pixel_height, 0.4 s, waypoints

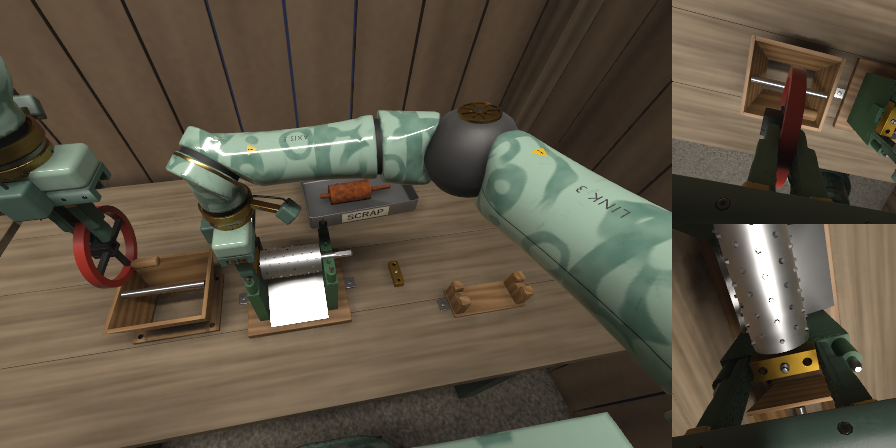R -146 435 272, 1 100 0, 16 0 -99, 59. L -319 310 236, -1 100 0, 99 1 17, 12. Base. Head -8 51. Camera 577, 0 78 63, 100 0 0

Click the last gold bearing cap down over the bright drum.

R249248173500500500500 L093231267500500500489 B500500500 E500500
